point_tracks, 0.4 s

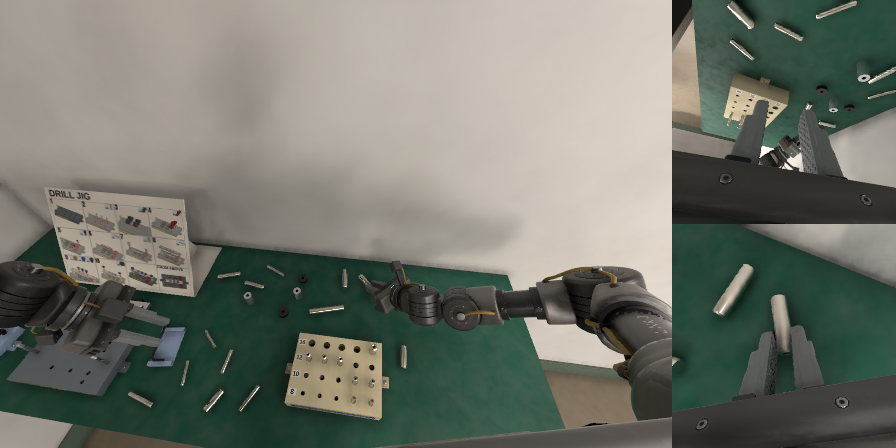R 111 191 788, -46 1 89, 80 -44 42, 15. L -352 211 507, 57 53 63, -8 -73 68, 30. Base. Camera 725, 0 -68 -73
0: (397.5, 294.9, 0.682)
1: (366.8, 288.5, 0.781)
2: (375.3, 282.4, 0.796)
10: (84.2, 311.2, 0.432)
11: (161.1, 317.9, 0.524)
12: (151.3, 343.4, 0.490)
base: (0.000, 0.000, 0.000)

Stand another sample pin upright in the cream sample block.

0: (397.0, 292.2, 0.664)
1: (367.7, 285.7, 0.766)
2: (372.6, 282.2, 0.775)
10: (84.1, 311.4, 0.431)
11: (161.1, 318.0, 0.524)
12: (151.2, 343.5, 0.490)
